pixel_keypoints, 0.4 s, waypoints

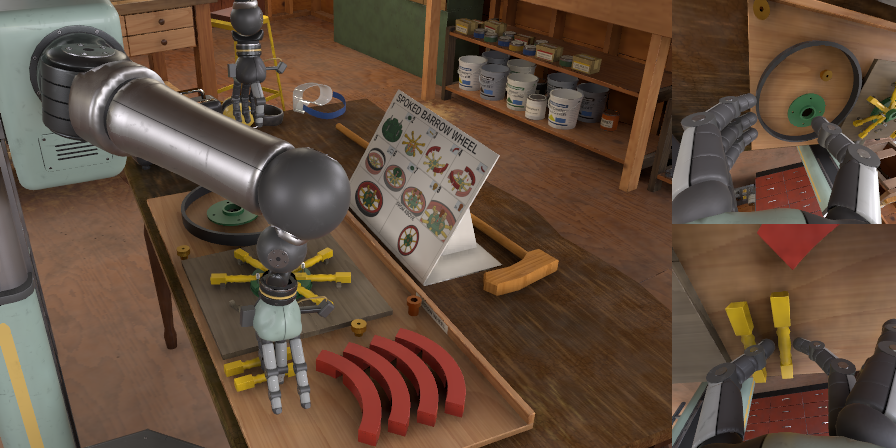R -109 244 1183, -11 89 44, 39 45 -81, 20, tips 0 -20 145, 23 103 129, 0 18 146, -23 100 131. L -202 -258 1727, 3 96 27, 44 23 -87, 64, tips 0 42 145, 23 -39 147, 0 -39 147, -23 -39 147. Base. Camera 1587, 0 -87 -49

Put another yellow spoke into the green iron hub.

R439628499431708498437727502t500504500i500500500m500496500r500502498 L414266499422343498410338501t500500500i500500500m500500500r500500500 B500500500
